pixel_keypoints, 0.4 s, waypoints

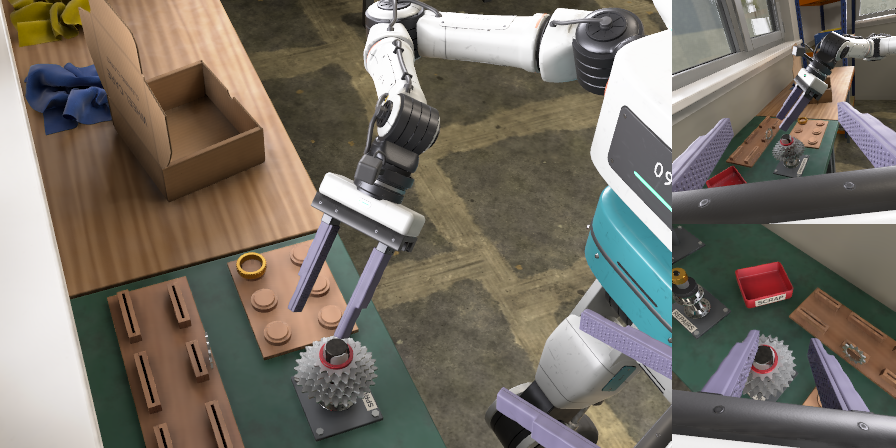R -18 113 1179, -41 90 12, -81 -42 40, 60. L 213 136 930, -71 -41 58, 70 -49 52, 128. Camera 1099, 0 -69 -73

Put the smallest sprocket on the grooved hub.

R500527531457660540430596552 L825801500
